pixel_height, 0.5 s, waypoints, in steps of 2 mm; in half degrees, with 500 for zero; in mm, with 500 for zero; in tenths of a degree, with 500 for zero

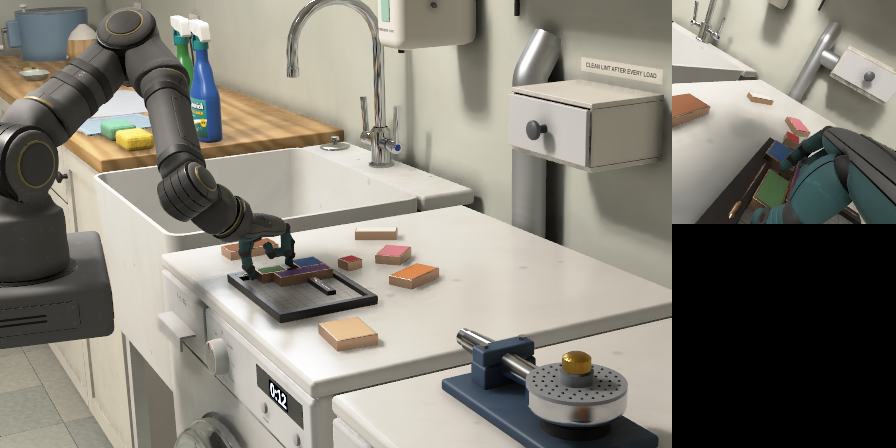R -114 496 1567, 4 92 38, 88 -22 42, 29, tips 13 10 104, 12 68 106, 5 37 56. Base. Camera 1373, -1 27 96, 100 4 0

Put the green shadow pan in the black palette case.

R282262439502500497501t500499500i500500500m500499505 B500500500
